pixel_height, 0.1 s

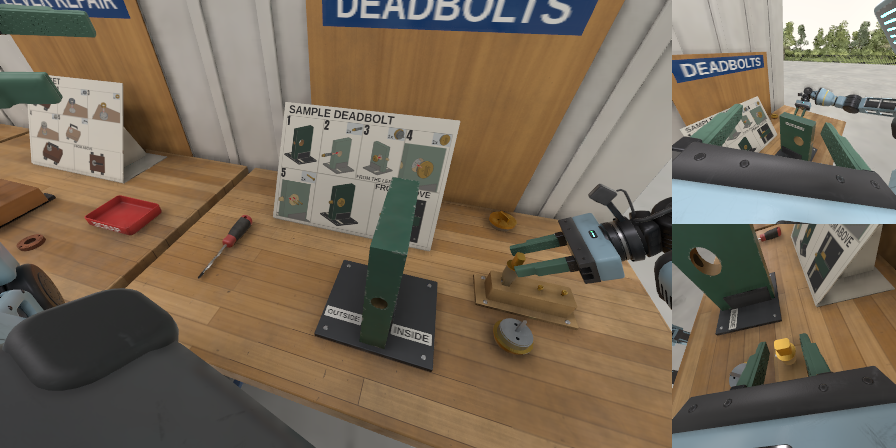R 338 383 345, -77 59 23, 30 1 96, 44. L -240 45 281, 96 7 27, 25 24 -94, 110. Base. Camera 493, 0 65 76, 100 0 0

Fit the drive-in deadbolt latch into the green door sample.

R518259107 L057051448 B500500500
